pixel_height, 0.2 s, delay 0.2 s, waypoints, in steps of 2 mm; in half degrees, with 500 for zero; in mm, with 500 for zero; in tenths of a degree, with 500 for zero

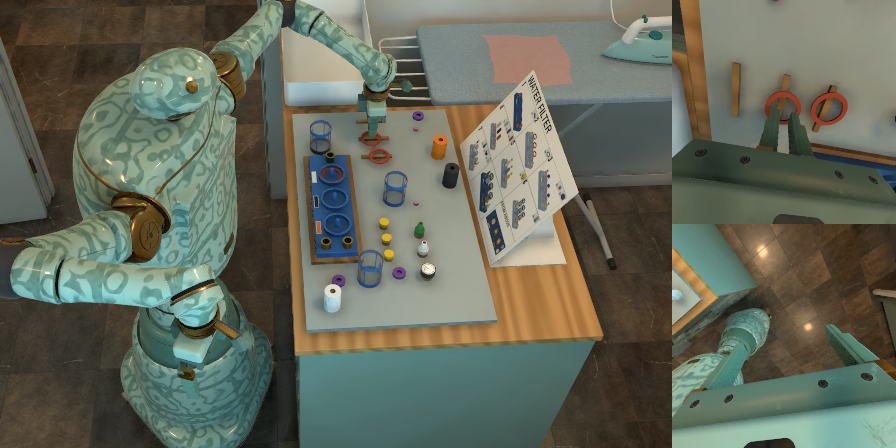R -184 1194 691, 0 100 0, -28 0 -96, 110. L 144 1486 1588, -1 100 0, 7 0 -100, 14. Base. Camera 2427, 2 77 64, 100 -3 0

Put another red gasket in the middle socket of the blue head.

R206361616 L371131464500499500500 B500500500
